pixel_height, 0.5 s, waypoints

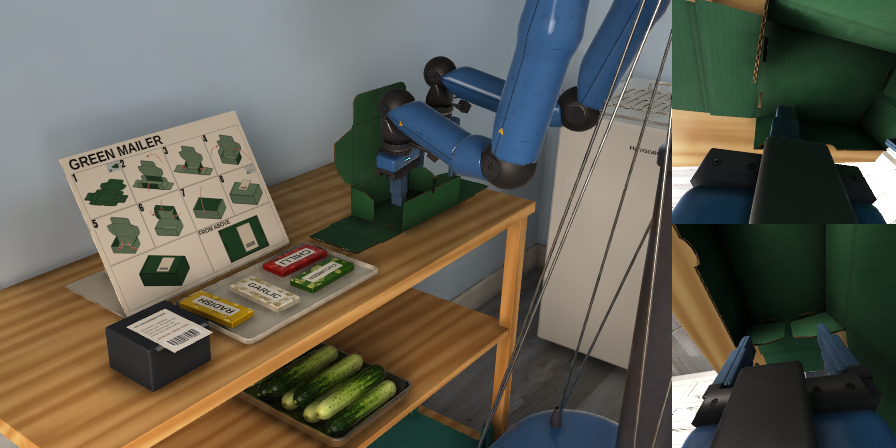R 238 649 1877, 0 100 0, -76 1 65, 87. L 140 671 1716, 6 99 16, 64 -16 75, 0. Base. Camera 731, 0 39 92, 100 0 0

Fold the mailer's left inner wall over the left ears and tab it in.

R435169070499500499501 L361189098498499518501 B500500500
